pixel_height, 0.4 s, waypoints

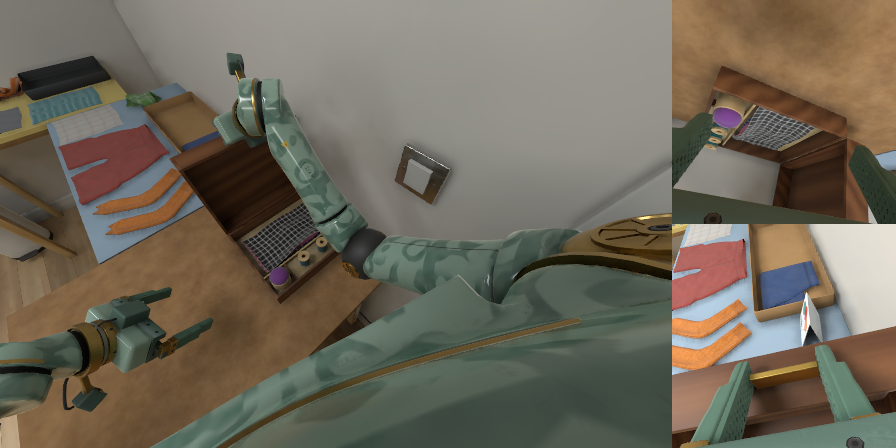R -225 298 468, -56 56 61, 73 0 68, 50. L -300 461 116, 32 76 56, -87 0 50, 110. Base. Camera 619, 0 82 57, 100 0 0

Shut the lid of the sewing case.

R246138319503500502495 L183308158 B500500500
